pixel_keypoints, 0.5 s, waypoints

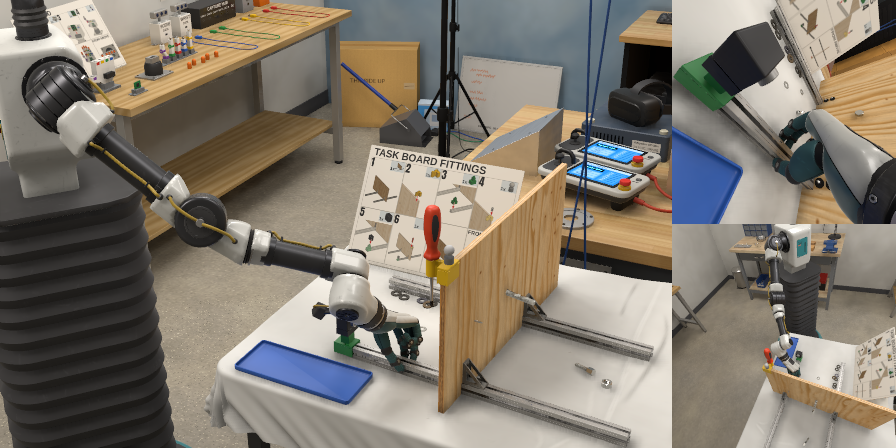R 137 280 1890, 35 91 22, 54 -39 75, 19, tips 15 31 124, 24 64 125, 6 65 125, -10 40 62, -21 39 56. Base. Camera 1853, -3 -90 -44

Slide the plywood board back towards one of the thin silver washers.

R546624502563706505568698499t505539480i497480492m499480491r500500495l500500497 B500500500
